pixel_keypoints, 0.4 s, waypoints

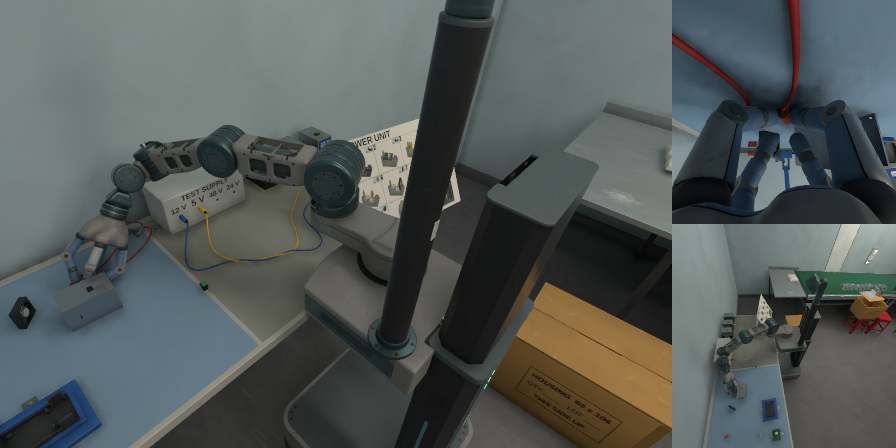R -597 132 922, -35 94 -4, 41 12 -90, 27, tips 0 -22 157, 22 0 157, 0 23 158, -23 0 157. Base. Camera 735, 5 -78 -63

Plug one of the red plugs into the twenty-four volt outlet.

R271511501254579488252583514t500516492i476500488m500476488r524500488 B500500500
